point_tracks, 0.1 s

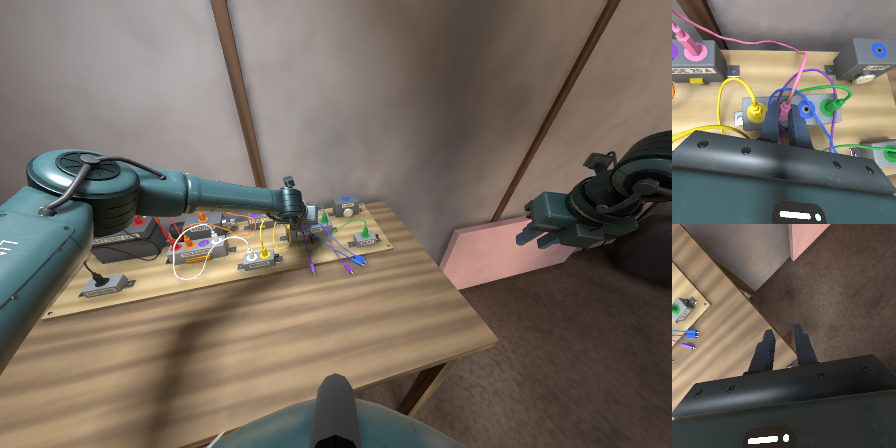R 381 31 432, 10 45 89, 97 17 -19, 26. L -107 -9 707, -1 17 99, 100 1 1, 13. Base. Head 0 38. Camera 507, 0 -79 -62
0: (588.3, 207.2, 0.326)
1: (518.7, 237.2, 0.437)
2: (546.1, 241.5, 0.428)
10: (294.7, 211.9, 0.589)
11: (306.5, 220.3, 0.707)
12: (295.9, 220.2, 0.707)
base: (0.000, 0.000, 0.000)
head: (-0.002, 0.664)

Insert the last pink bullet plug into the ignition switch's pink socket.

0: (587.9, 207.3, 0.327)
1: (518.5, 237.3, 0.437)
2: (545.9, 241.6, 0.428)
10: (294.6, 211.9, 0.589)
11: (308.9, 220.3, 0.707)
12: (293.5, 220.1, 0.707)
